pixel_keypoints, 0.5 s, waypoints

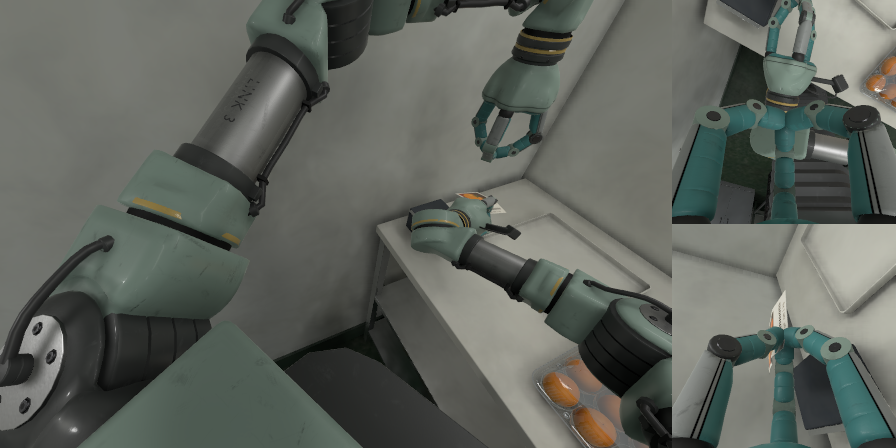R 345 -28 651, 72 -18 67, -38 70 61, 0, tips 0 -7 145, 4 3 146, -5 3 146. L 264 -116 479, 0 70 72, 99 11 -10, 0, tips 0 9 133, 7 -2 134, -6 -3 134. Base. Head 39 46. Camera 625, 0 -69 -72

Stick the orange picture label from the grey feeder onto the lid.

R625494500656465478636495521t500531477i466480462m534479462 L685287499658398499646397499t500498499i495501497m506502496 B503482337 E500500
